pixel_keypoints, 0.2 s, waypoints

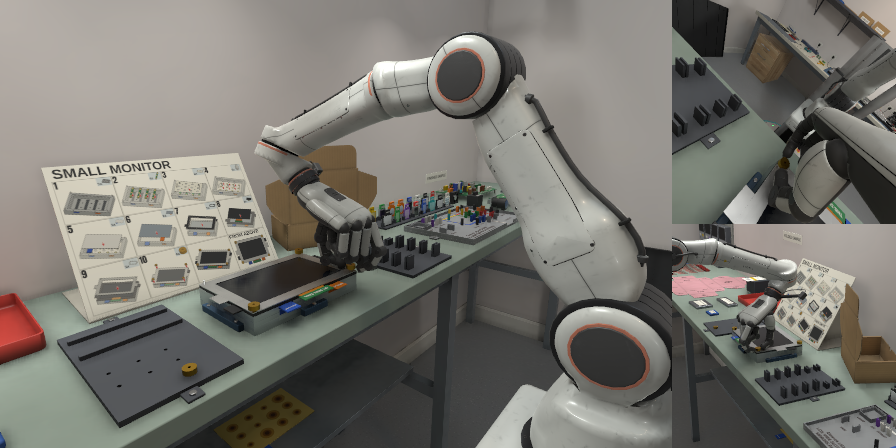R 29 99 818, 6 97 23, 88 6 -47, 11, tips 25 44 154, 25 90 157, 9 64 90, -14 60 81, -32 59 73. Base. Camera 339, -2 -97 -25

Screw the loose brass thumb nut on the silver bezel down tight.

R511485499505569498522571502t500499500i500500500m500500502r500499502l500500501 B500500500
